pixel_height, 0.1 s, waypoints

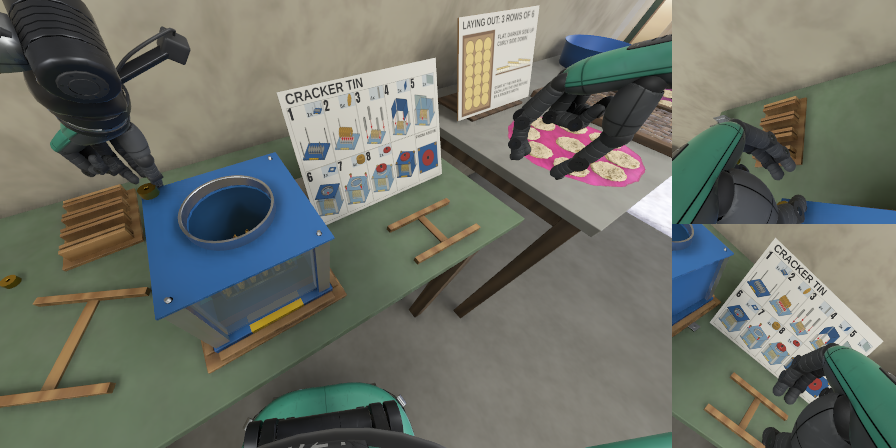R 253 173 243, 0 100 0, -58 0 81, 31, tips 15 24 124, 23 70 125, 7 70 125, -10 40 66, -22 39 59. L -298 260 294, 0 100 1, 88 1 -48, 25, tips 20 -30 123, 24 -71 126, 7 -70 125, -10 -40 64, -21 -38 55. Base. Head -7 42. Camera 473, 2 78 62, 100 -2 0

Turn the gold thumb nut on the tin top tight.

R541157300500499500499t500500500r500500500l500500499 L137187211499500501507t495507502i500500500m500500500r500499500l500500500 B500500500 E500499
